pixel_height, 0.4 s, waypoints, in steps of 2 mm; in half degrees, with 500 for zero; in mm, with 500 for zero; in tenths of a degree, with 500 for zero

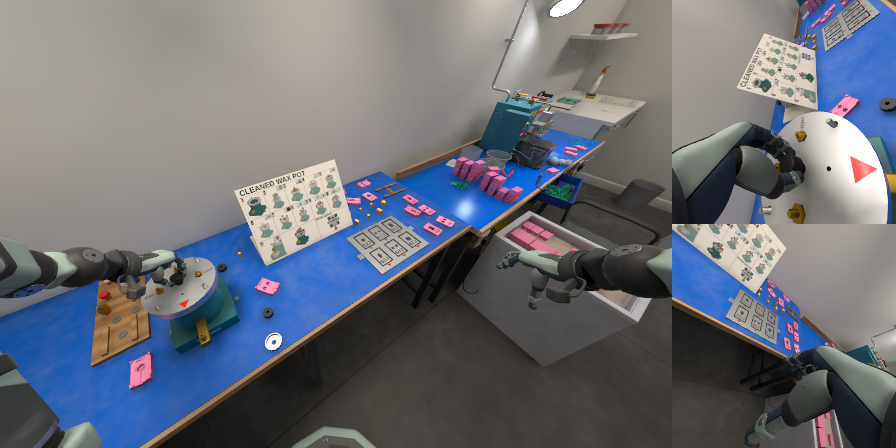R 395 427 275, 2 100 -1, -8 1 100, 81, tips 13 -10 103, 18 89 104, 3 90 105, -11 90 102. L -415 496 335, 0 100 2, -26 2 -96, 18, tips 12 -23 104, 20 -53 105, 4 -54 105, -9 -36 47. Base. Camera 1503, 0 67 74, 100 0 0

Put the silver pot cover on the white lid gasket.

R516282538500500500500 L176277503500500500504t500502499i500497500m500498500r500500500 B500500500
